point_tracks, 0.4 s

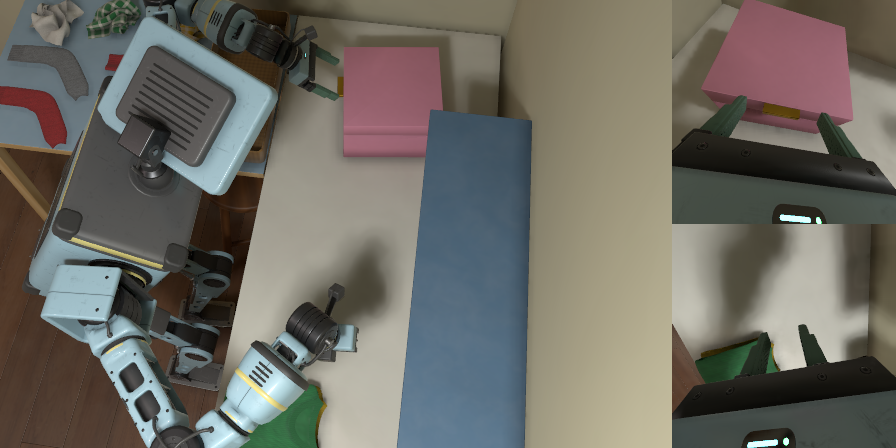R 6 245 1444, 24 30 93, 97 2 -25, 40. L -7 -368 1786, 78 28 56, -1 90 -44, 99. Base. Camera 2399, -1 -44 -90
0: (323.3, 334.3, 1.333)
1: (323.9, 342.2, 1.452)
2: (352.5, 344.0, 1.436)
10: (293.7, 57.7, 1.719)
11: (332.1, 96.6, 1.760)
12: (332.7, 58.4, 1.812)
base: (0.000, 0.000, 0.000)

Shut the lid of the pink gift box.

0: (323.6, 334.3, 1.333)
1: (324.2, 342.2, 1.452)
2: (352.7, 344.1, 1.437)
10: (296.9, 46.5, 1.673)
11: (332.6, 90.3, 1.721)
12: (333.3, 49.2, 1.776)
